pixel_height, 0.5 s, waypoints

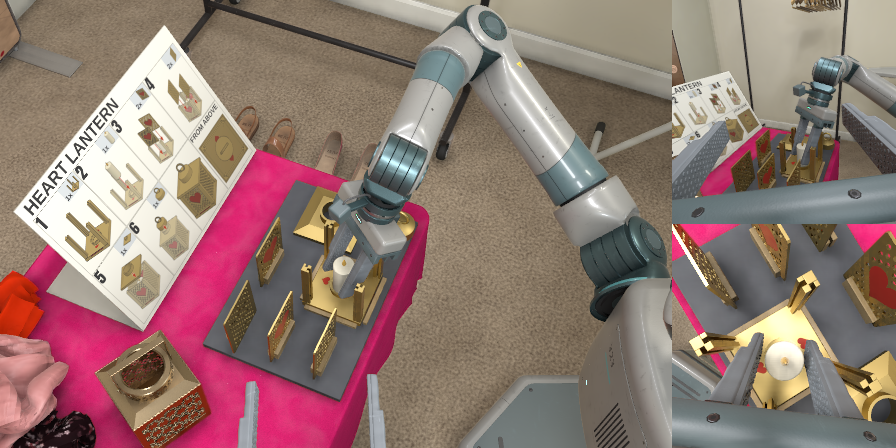R 12 1086 625, -31 94 -17, -47 0 88, 46. L -22 834 329, -2 7 100, 99 -10 2, 128. Base. Camera 1150, 1 83 56, 100 -1 0

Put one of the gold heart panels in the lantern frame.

R338269087500500500505 L311390316500500500500 B500500500
